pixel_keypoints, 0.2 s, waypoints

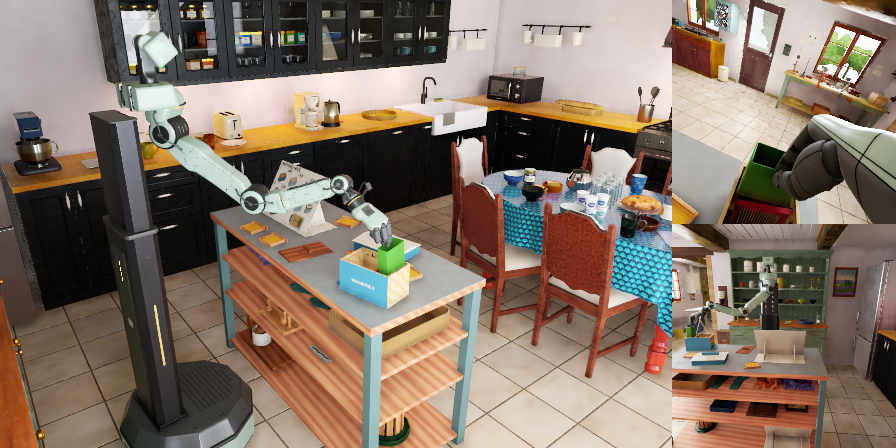R 177 68 1863, 31 84 44, 57 21 -80, 0, tips 20 48 148, 23 64 150, 8 54 76, -14 52 67. Base. Camera 1007, -1 -92 -39

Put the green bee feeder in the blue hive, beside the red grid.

R540487501546528501549530502t502512496i502485494m500499501r500499501
